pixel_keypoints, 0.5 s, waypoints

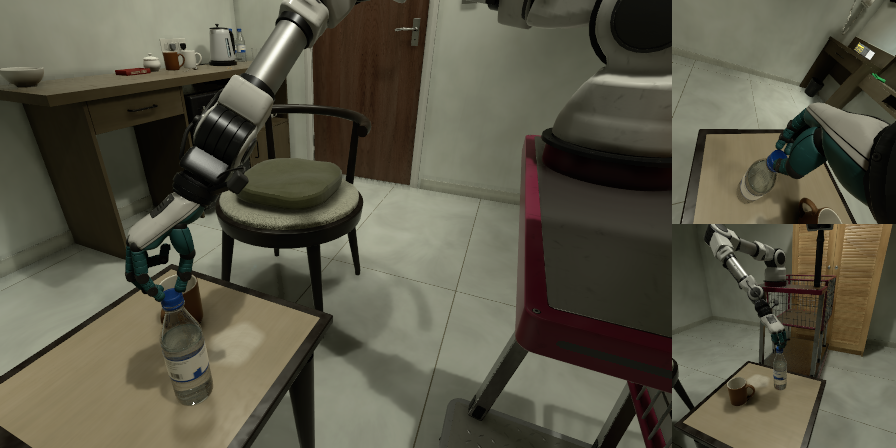R -248 93 550, 2 93 36, -86 19 -47, 14, tips 15 32 124, 23 61 126, 6 61 124, -10 40 66. Camera 572, 1 -88 -47

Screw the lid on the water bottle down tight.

R327499522351608514328613526t500500500i500500500m500501502r500500500
